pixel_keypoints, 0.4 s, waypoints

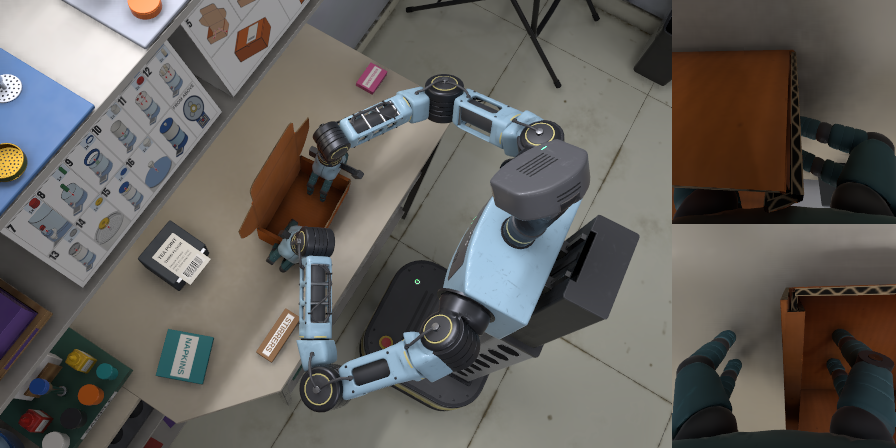R -22 -124 1605, -6 28 96, -47 84 -28, 100, tips 18 -58 131, 19 58 131, -19 58 131, -19 -58 131. L -131 53 1540, -40 6 92, -50 82 -27, 7, tips 19 14 106, 19 -9 105, -19 -5 105, -19 15 107. Base. Camera 1491, 5 -33 -94

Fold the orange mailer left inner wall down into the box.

R493404505500402503481453508t500500500i500483504m500501500r500500500 L463529509443542506450526508t500502500i500495501m500505499r500499498 B500500500
